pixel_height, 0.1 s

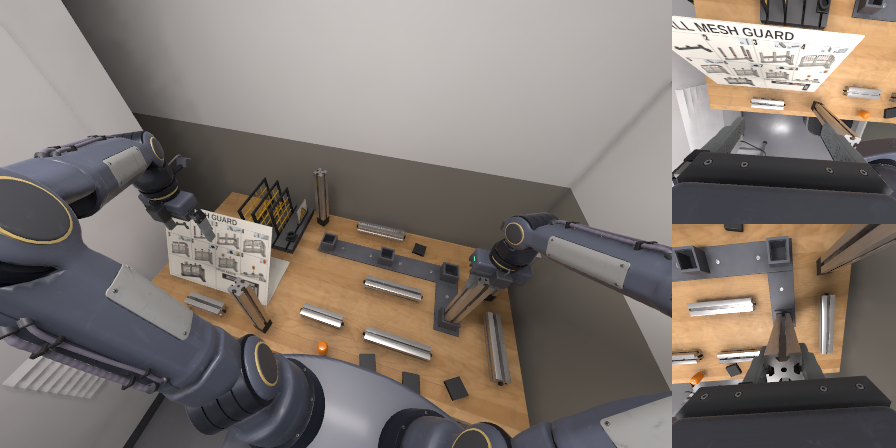R 374 576 292, 0 100 0, 95 0 -30, 40. L -370 470 393, 0 100 0, 95 0 -30, 110. Base. Camera 839, 0 75 66, 100 0 0

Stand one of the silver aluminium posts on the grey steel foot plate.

R478286260500500500525 L189229369500500500500 B500500500
